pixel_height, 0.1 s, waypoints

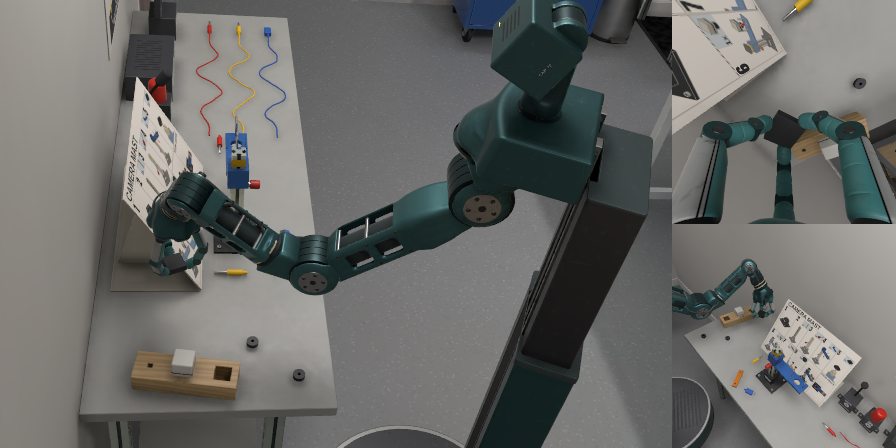R -181 1191 1142, -2 100 1, 52 1 -85, 36, tips 0 -24 151, 24 14 152, -24 14 152. Base. Camera 1360, 8 68 73, 99 -12 0

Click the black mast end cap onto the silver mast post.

R181243191500505499486t500515493i472488486m528488486
